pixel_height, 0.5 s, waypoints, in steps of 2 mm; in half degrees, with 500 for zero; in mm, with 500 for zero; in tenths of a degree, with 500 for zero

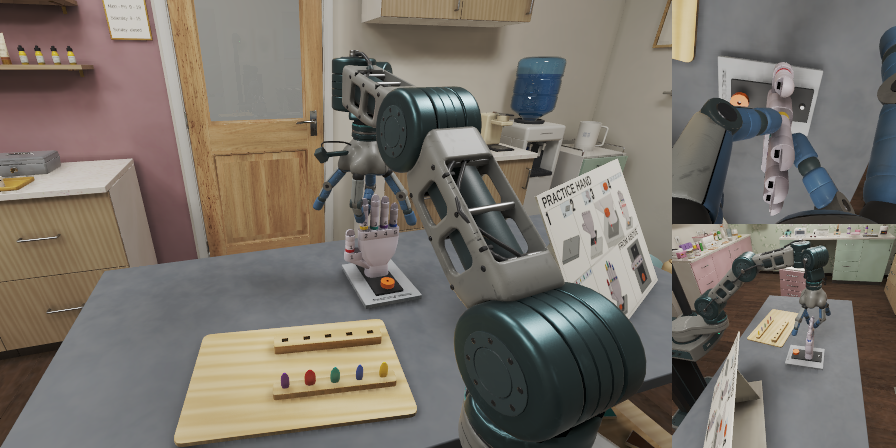R 58 286 699, -1 100 2, 35 -1 94, 13, tips 0 -16 157, 104 0 153, 0 16 158, -103 0 153. Base. Camera 1322, 0 41 91, 100 0 0

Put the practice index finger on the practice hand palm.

R362214516500500500487t500505498i498500501m500490495r500500500 B500500500
